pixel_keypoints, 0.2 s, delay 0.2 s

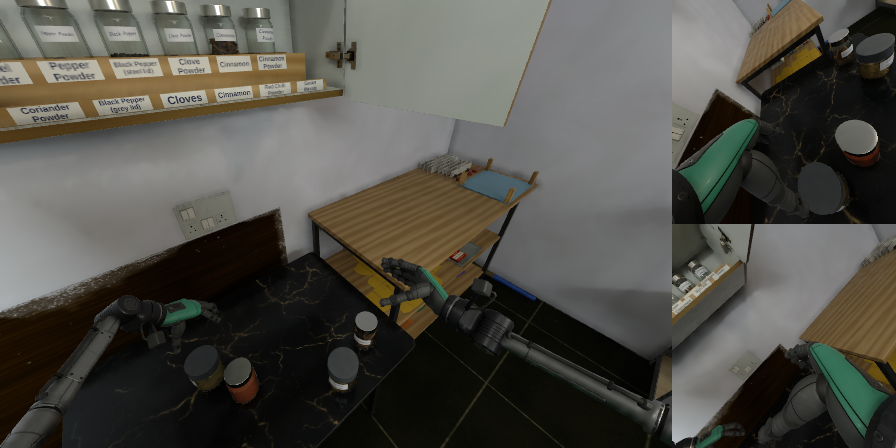R 115 132 594, -97 2 24, 18 -58 79, 96, tips 15 -14 122, 21 108 123, 4 108 125, -13 109 121, -28 106 101. L -384 302 714, 0 81 58, -58 47 -67, 96, tips 16 12 123, 21 -104 125, 4 -106 125, -12 -107 122, -28 -105 102. Base. Head 0 36. Camera 1530, 0 -81 -58

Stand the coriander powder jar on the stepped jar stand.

R603585503548614503549557503t500500500m500500500r500500500 L348619502343684502382637501t501500500i500499500m500500500r500500500l500500500 B482522498
